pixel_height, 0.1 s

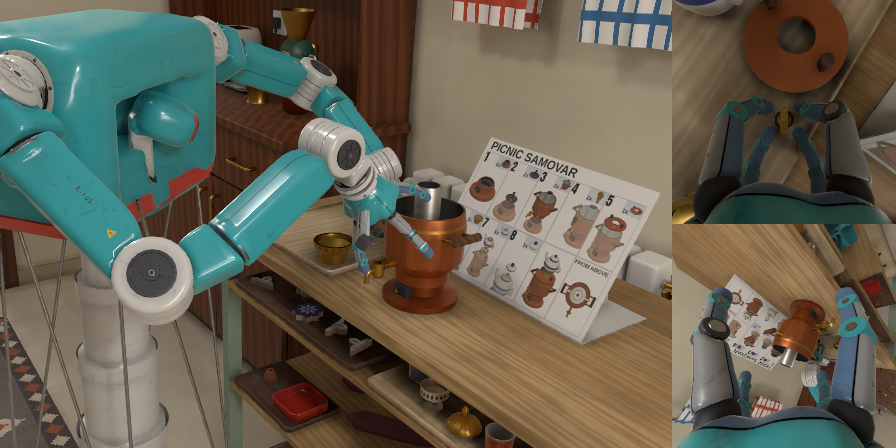R 106 427 1074, 48 74 48, -61 -11 78, 126, tips 0 -73 123, 72 0 123, 0 72 123, -72 0 123. L 147 624 1585, 18 83 53, 86 -39 31, 34, tips 0 24 123, 24 0 123, 0 -23 123, -24 0 123. Base. Camera 675, 1 36 93, 100 -4 0

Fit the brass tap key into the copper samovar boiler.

R394230248 L390229046500500500501t500500500i500500500m500500500r500500500 B500500500
